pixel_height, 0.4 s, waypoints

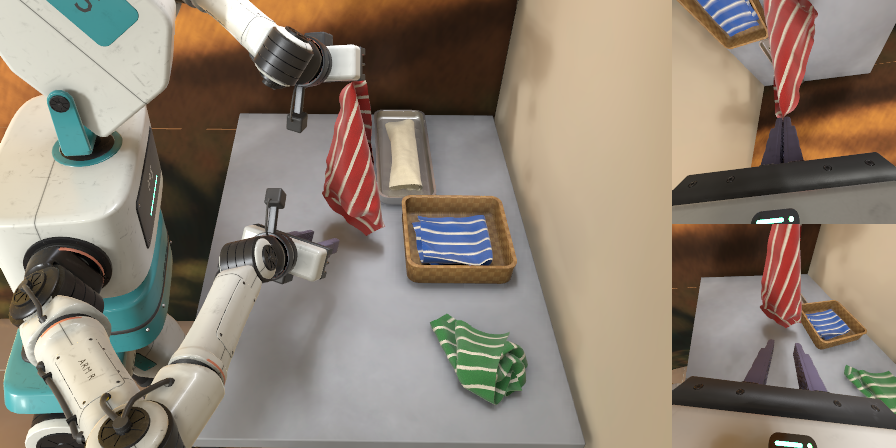R -26 782 788, 35 58 74, 90 0 -43, 36. L 27 563 966, 36 54 76, -93 22 29, 2. Base. Camera 938, 0 68 73, 100 0 0

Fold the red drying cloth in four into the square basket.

R319241156499500500500 L352073374477491488501 B500500500
